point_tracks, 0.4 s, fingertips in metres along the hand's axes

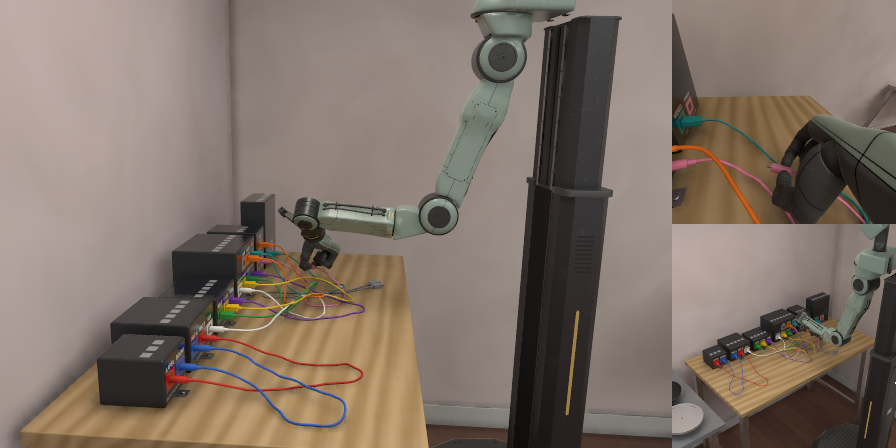R -75 136 1728, -31 83 46, 69 -14 71, 0, tips 22 43 129, 25 68 131, 8 54 77, -14 51 69. Base. Camera 525, 1 -98 -20
0: (322.1, 235.4, 1.673)
1: (307.8, 268.7, 1.721)
2: (312.6, 267.4, 1.735)
3 thumb: (0.022, 0.043, 0.129)
4 index: (0.025, 0.068, 0.131)
5 middle: (0.008, 0.054, 0.077)
6 ring: (-0.014, 0.051, 0.069)
base: (0.000, 0.000, 0.000)

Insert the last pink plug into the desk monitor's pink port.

0: (324.8, 228.3, 1.711)
1: (309.8, 261.6, 1.754)
2: (314.2, 260.5, 1.769)
3 thumb: (0.023, 0.048, 0.126)
4 index: (0.026, 0.063, 0.128)
6 ring: (-0.014, 0.051, 0.068)
